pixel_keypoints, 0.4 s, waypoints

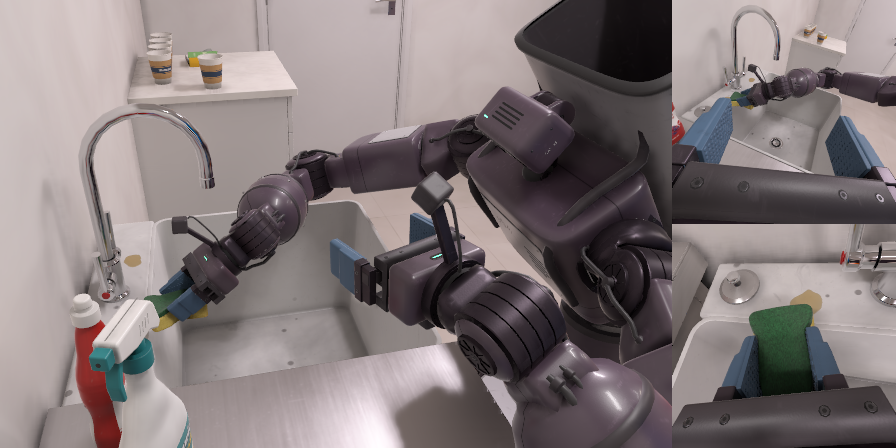R -270 130 954, -75 65 -10, -48 -44 76, 43. L 48 23 599, -54 -36 76, 84 -26 48, 94. Camera 1501, 1 -87 -50

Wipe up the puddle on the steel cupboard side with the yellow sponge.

R362565482311651484303622480 L625608500
